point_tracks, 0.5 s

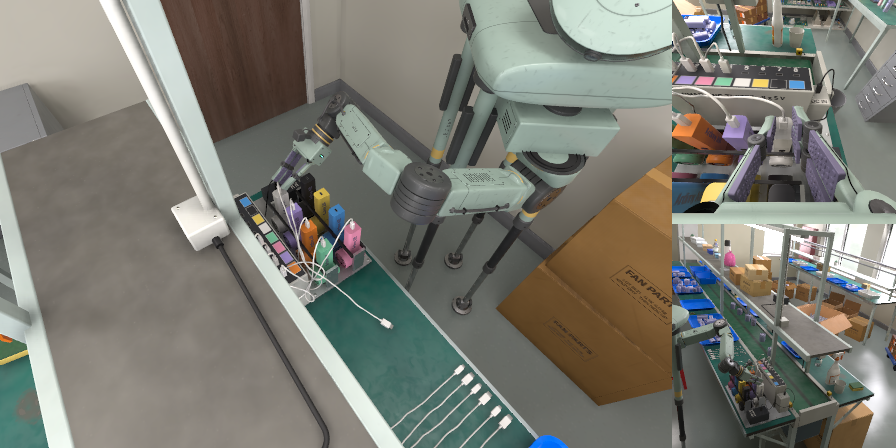R -142 -120 962, -66 72 22, -60 -68 43, 20. Base. Camera 928, 0 -57 -82
0: (311.3, 145.9, 0.936)
1: (287.1, 184.0, 0.953)
2: (279.3, 174.9, 0.970)
base: (0.000, 0.000, 0.000)

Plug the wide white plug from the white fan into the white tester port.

0: (330.2, 130.7, 0.864)
1: (303.1, 171.4, 0.892)
2: (295.4, 160.3, 0.913)
